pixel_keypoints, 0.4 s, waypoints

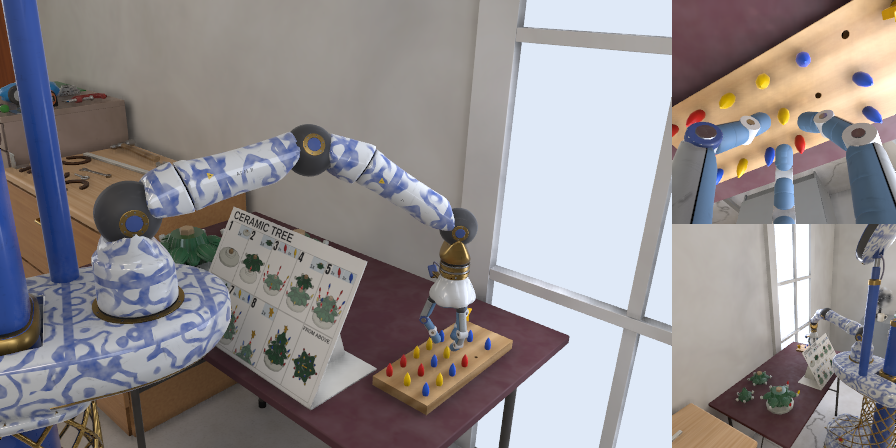R 235 239 1311, -1 93 37, 98 8 -19, 30, tips 0 -23 146, 20 12 147, -20 12 147. Base. Camera 1514, 1 -93 -37

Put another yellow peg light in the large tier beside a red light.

R614605507600679506619683507t500505500i495497500m505497500 B500500500
